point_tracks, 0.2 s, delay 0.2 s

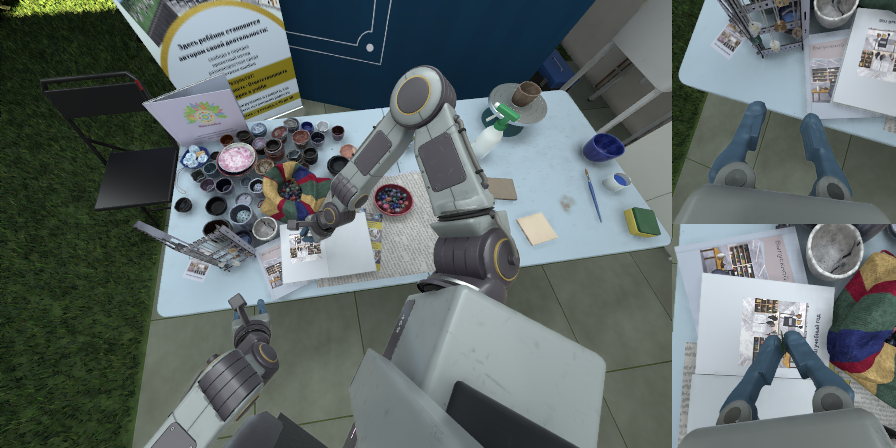R -90 35 669, -55 35 76, -42 -90 11, 1. L -207 203 540, -40 -23 89, 92 -7 39, 34. Base. Camera 738, 0 -36 -93
0: (325.6, 220.5, 0.578)
1: (306.4, 238.0, 0.668)
2: (303.5, 231.5, 0.671)
10: (252.4, 342.5, 0.433)
11: (260.8, 304.8, 0.551)
12: (236.7, 309.8, 0.529)
base: (0.000, 0.000, 0.000)

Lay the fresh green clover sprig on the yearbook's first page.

0: (321.0, 236.5, 0.619)
1: (301.9, 250.4, 0.707)
2: (299.6, 244.5, 0.710)
10: (252.3, 342.6, 0.433)
11: (260.8, 304.9, 0.550)
12: (236.7, 309.8, 0.529)
